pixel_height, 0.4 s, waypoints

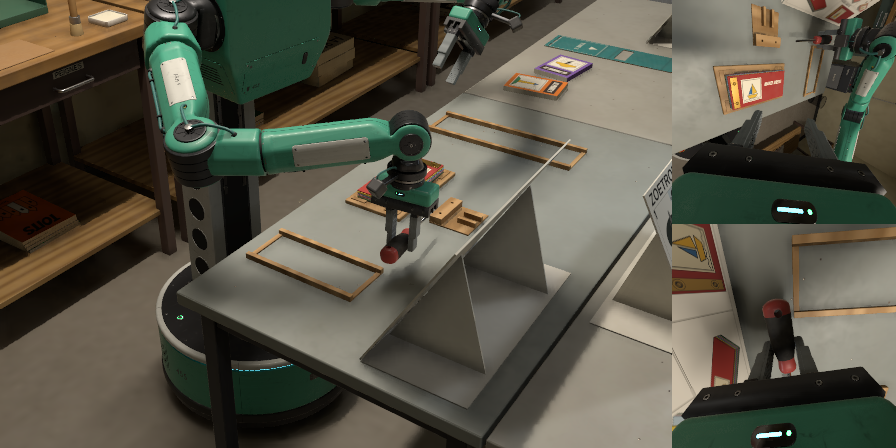R 118 835 1272, -3 100 -5, -88 0 47, 31. L 228 655 1645, -47 70 -53, -49 -71 -51, 62. Base. Camera 897, 0 53 85, 100 0 0

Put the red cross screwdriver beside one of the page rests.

R400259026501505499490 B500500500
